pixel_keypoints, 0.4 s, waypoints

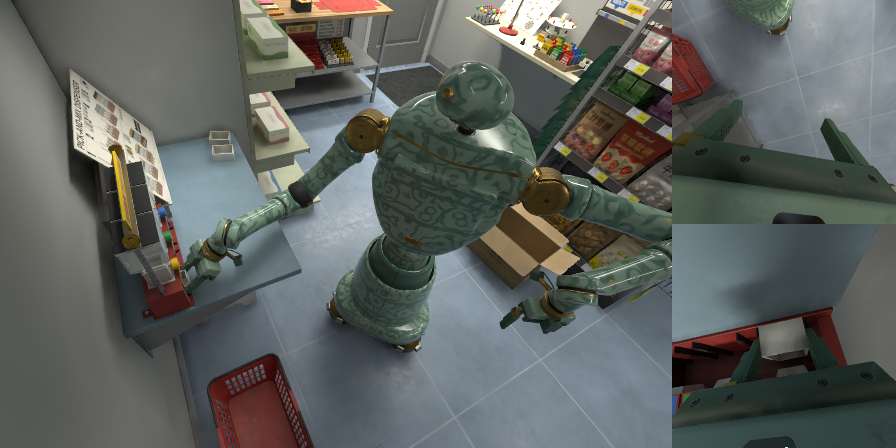R -436 163 957, -70 66 29, 45 72 -53, 57. L 519 281 902, -11 63 77, 99 12 4, 110. Base. Camera 1680, 10 -63 -77

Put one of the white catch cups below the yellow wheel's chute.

R368546496343571493347599499 L713623500 B500500500
